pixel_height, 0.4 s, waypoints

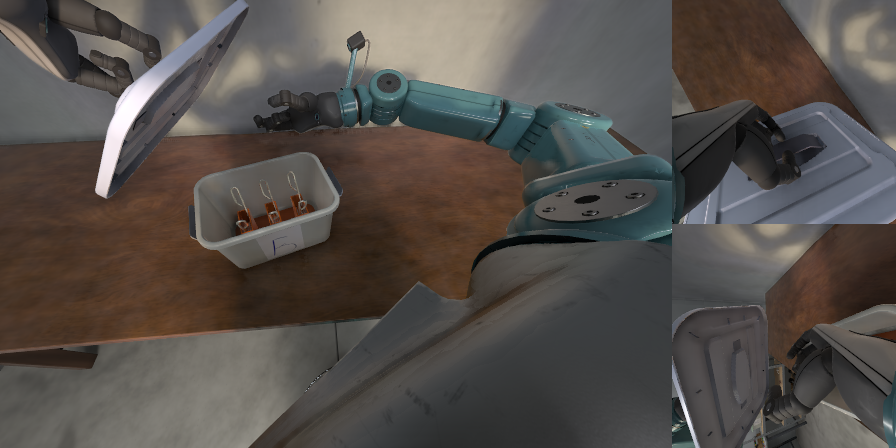R -123 189 361, -73 -34 -59, -64 64 42, 32, tips 16 14 109, 15 79 109, 6 44 74. L -226 126 321, 63 62 47, 74 -66 -12, 11, tips 18 -29 107, 18 -64 109, 6 -45 63. Base. Head -40 54. Camera 492, 0 81 58, 100 0 0

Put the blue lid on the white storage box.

R296122274526509497501i500500501m500500500 L168081362503522517489t500497497i501508497m500500500 B500500500
